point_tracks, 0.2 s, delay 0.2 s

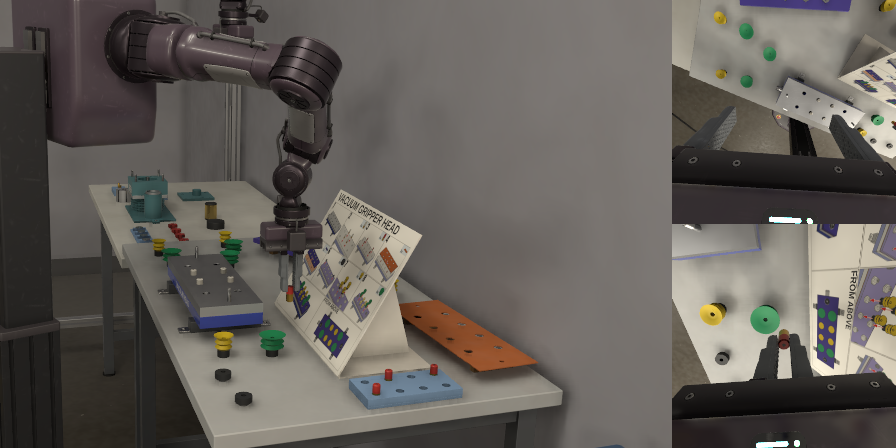R -88 116 1646, -3 97 23, 94 -4 33, 13. L -246 -348 2036, -4 97 23, 64 21 -74, 110. Base. Camera 640, 4 -97 -23
0: (290.6, 222.3, 1.619)
1: (280.9, 283.9, 1.641)
2: (297.3, 282.7, 1.652)
10: (232.1, 24.1, 2.008)
11: (246.7, 78.3, 1.988)
12: (216.5, 73.9, 2.084)
base: (0.000, 0.000, 0.000)

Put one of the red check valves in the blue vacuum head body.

0: (262.1, 210.6, 1.701)
1: (254.4, 269.3, 1.723)
2: (267.7, 268.5, 1.733)
10: (232.1, 24.2, 2.009)
11: (246.7, 78.3, 1.988)
12: (216.5, 74.0, 2.084)
